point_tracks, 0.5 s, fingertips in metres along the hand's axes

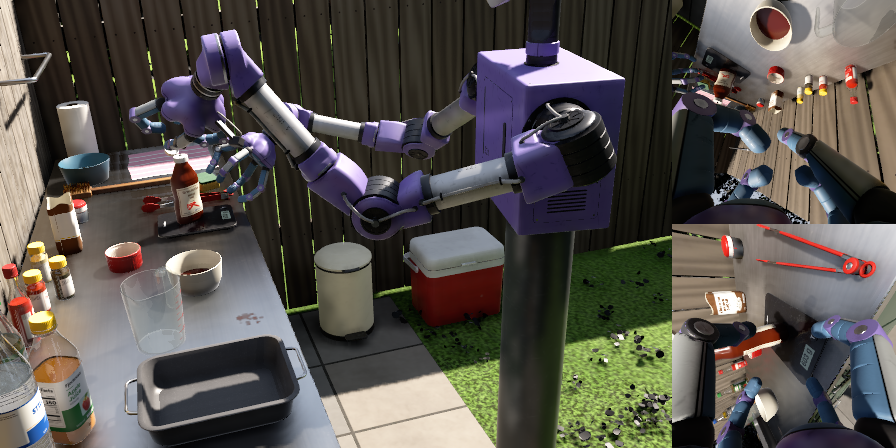R -322 -120 2047, -67 73 -10, 74 65 -18, 111, tips 0 -65 179, 65 0 178, 0 65 179, -65 0 179. L -337 -165 1417, -52 48 70, 13 86 -49, 15, tips 0 0 179, 34 0 132, 0 -34 132, -34 0 132. Camera 810, -6 -91 -41
0: (253.6, 152.8, 2.059)
1: (210.2, 168.2, 2.059)
2: (241.5, 196.6, 2.035)
3 thumb: (0.000, -0.065, 0.179)
4 index: (0.065, 0.000, 0.178)
5 middle: (0.000, 0.065, 0.179)
6 ring: (-0.065, 0.000, 0.179)
10: (191.7, 106.8, 1.333)
11: (169.8, 149.0, 1.408)
12: (169.5, 135.4, 1.426)
13 thumb: (0.000, 0.000, 0.179)
14 index: (0.034, 0.000, 0.132)
15 middle: (0.000, -0.034, 0.132)
16 ring: (-0.034, 0.000, 0.132)

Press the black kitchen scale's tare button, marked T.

0: (255.4, 149.2, 2.054)
1: (217.4, 172.3, 2.080)
2: (251.9, 195.2, 2.051)
4 index: (0.064, 0.000, 0.178)
5 middle: (0.000, 0.066, 0.179)
10: (191.6, 106.8, 1.332)
11: (169.7, 149.1, 1.408)
12: (169.4, 135.4, 1.425)
13 thumb: (0.000, 0.001, 0.179)
15 middle: (0.000, -0.034, 0.133)
